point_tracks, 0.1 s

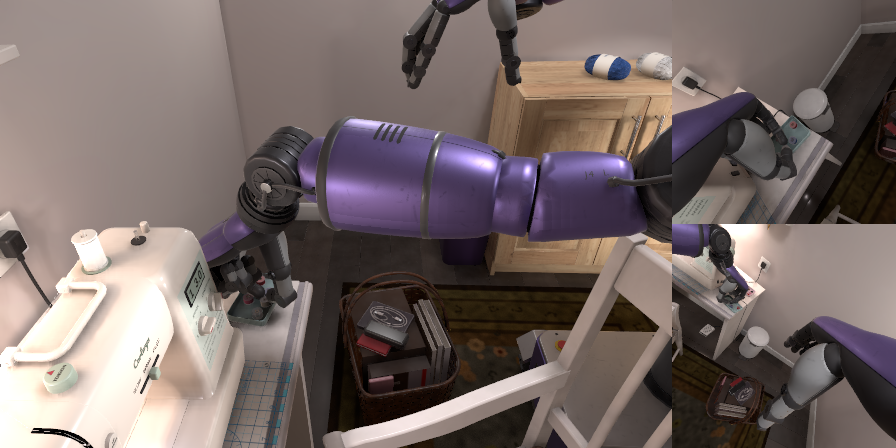R 260 -304 961, 4 82 57, -100 -1 9, 168, tips 26 -19 216, 37 182 218, 7 183 219, -22 184 213, -49 181 180. L -133 140 877, 18 84 51, 85 13 -51, 1, tips 30 -61 196, 31 -98 199, 11 -79 109, -18 -75 98, -39 -74 89. Camera 630, -4 -82 -57
0: (469.2, 11.5, 0.892)
1: (509.5, 73.8, 0.952)
2: (415.7, 75.4, 0.969)
3: (0.026, -0.019, 0.216)
4: (0.037, 0.182, 0.218)
5: (0.007, 0.183, 0.219)
6: (-0.022, 0.184, 0.213)
7: (-0.049, 0.181, 0.180)
10: (246.5, 245.6, 0.816)
11: (268.3, 299.4, 0.871)
12: (259.6, 297.0, 0.882)
13: (0.030, -0.061, 0.196)
14: (0.031, -0.098, 0.199)
15: (0.011, -0.079, 0.109)
16: (-0.018, -0.075, 0.098)
17: (-0.039, -0.074, 0.089)

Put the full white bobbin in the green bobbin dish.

0: (469.2, 11.4, 0.892)
1: (509.5, 73.7, 0.952)
2: (415.7, 75.4, 0.969)
10: (246.7, 246.5, 0.817)
11: (267.8, 300.2, 0.873)
12: (259.5, 297.9, 0.883)
13: (0.030, -0.065, 0.194)
14: (0.031, -0.095, 0.197)
15: (0.011, -0.078, 0.110)
16: (-0.018, -0.076, 0.097)
17: (-0.037, -0.073, 0.089)
